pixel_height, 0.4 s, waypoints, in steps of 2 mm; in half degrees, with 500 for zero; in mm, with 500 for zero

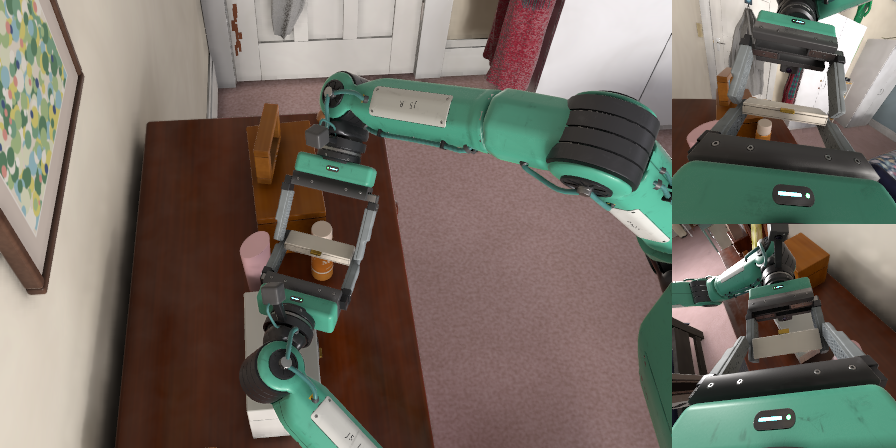R -15 866 586, -22 61 -76, -95 3 30, 110. L -12 894 593, 30 2 95, 95 -2 -30, 99. Camera 2246, 1 81 58, 100 -1 0

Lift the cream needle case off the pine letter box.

R318241690500500500451 L320248676500500500490
